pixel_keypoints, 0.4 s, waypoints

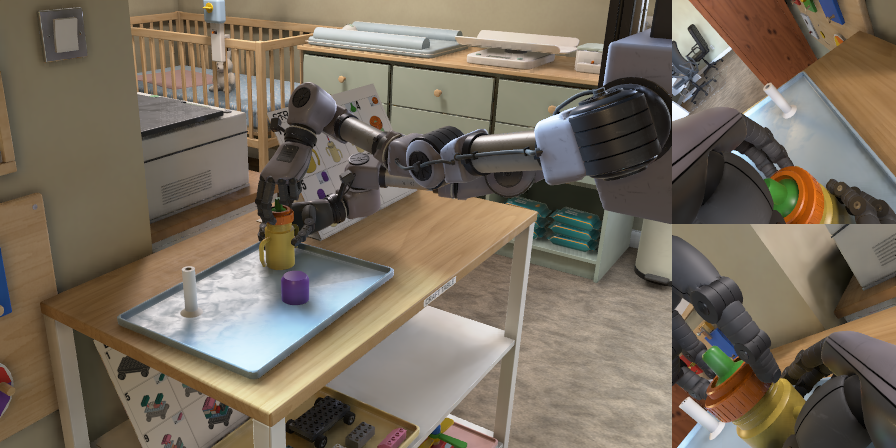R -111 28 1444, -36 59 -72, -93 -15 34, 53, tips 15 13 124, 24 81 125, 5 81 125, -14 80 122, -34 77 110. L -114 -24 1420, -1 93 37, 50 -32 81, 50, tips 15 -13 125, 23 -78 125, 5 -79 125, -12 -43 55, -28 -40 51. Base. Camera 631, 1 -93 -38

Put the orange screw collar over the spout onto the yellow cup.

R467468500457522502431516498t500509499i500498500m500496500r500498500l500500500 L440394501455479488428485514t502474495i499512498m500512497r500501500l500500500 B500500500
